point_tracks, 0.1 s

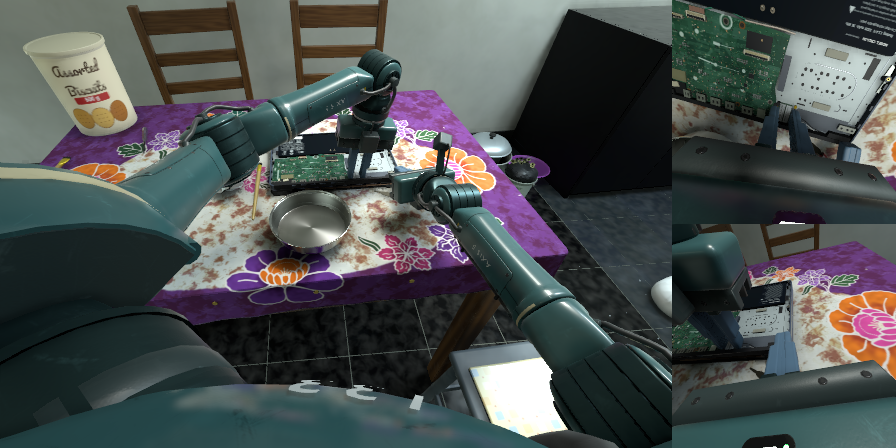R 138 -112 676, -23 -39 89, 97 -18 17, 0. L 45 -114 687, -13 70 70, 98 0 18, 16. Camera 442, 0 -70 -71
0: (426.7, 186.9, 0.569)
1: (395.0, 171.7, 0.674)
2: (403.7, 170.3, 0.678)
10: (367.0, 120.1, 0.602)
11: (363.6, 171.3, 0.690)
12: (347.7, 170.7, 0.684)

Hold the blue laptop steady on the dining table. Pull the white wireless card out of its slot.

0: (427.0, 188.3, 0.571)
1: (395.3, 173.8, 0.677)
2: (404.2, 172.3, 0.681)
10: (366.8, 122.0, 0.605)
11: (362.2, 172.7, 0.693)
12: (348.8, 172.2, 0.687)
